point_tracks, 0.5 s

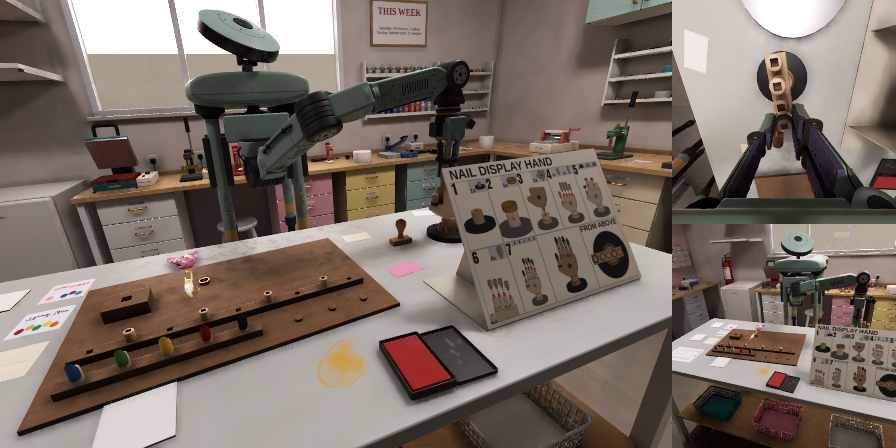R 305 -146 884, 5 94 34, 34 30 -89, 21. Base. Camera 378, -6 -94 -34
0: (446.2, 126.5, 0.844)
1: (438.7, 169.9, 0.903)
2: (448.1, 172.1, 0.866)
base: (0.000, 0.000, 0.000)

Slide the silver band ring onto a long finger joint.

0: (445.6, 136.8, 0.853)
1: (440.5, 179.7, 0.902)
2: (445.1, 181.0, 0.884)
